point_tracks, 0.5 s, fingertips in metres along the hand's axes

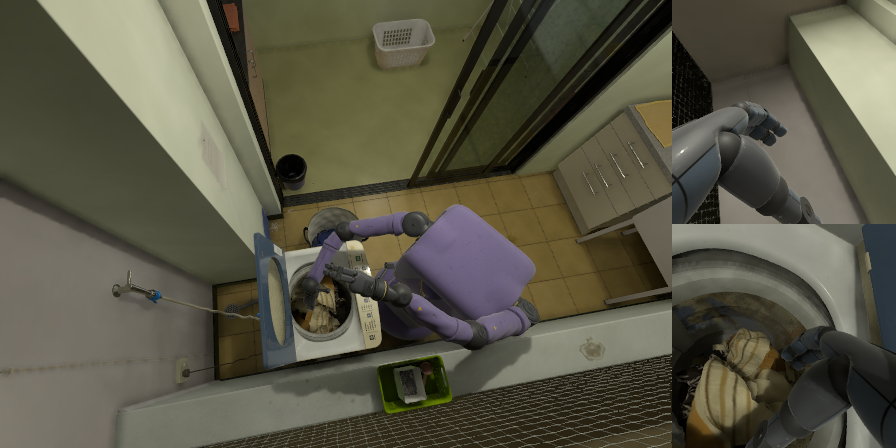R -104 369 1581, 17 -2 98, -35 93 8, 83, tips 17 -11 104, 26 92 107, 7 92 107. L 0 137 905, -88 -21 42, 37 22 90, 83, tips 17 11 104, 26 -92 106, 7 -92 106. Camera 2440, 1 -36 -93
0: (308.5, 302.2, 1.463)
1: (318.0, 286.6, 1.577)
2: (311.0, 305.1, 1.585)
3 thumb: (0.017, -0.011, 0.104)
4 index: (0.026, 0.092, 0.107)
5 middle: (0.007, 0.092, 0.107)
10: (373.7, 282.1, 0.855)
11: (341.2, 271.5, 0.951)
12: (327.9, 268.7, 0.858)
13 thumb: (0.017, 0.011, 0.104)
14 index: (0.026, -0.092, 0.106)
15 middle: (0.007, -0.092, 0.106)

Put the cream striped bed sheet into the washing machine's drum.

0: (307.2, 295.7, 1.349)
1: (313.3, 279.3, 1.469)
2: (308.0, 300.4, 1.470)
3 thumb: (0.017, -0.012, 0.104)
4 index: (0.026, 0.092, 0.106)
5 middle: (0.007, 0.093, 0.106)
10: (373.8, 282.0, 0.854)
11: (341.3, 271.5, 0.951)
12: (328.0, 268.6, 0.858)
13 thumb: (0.017, 0.012, 0.104)
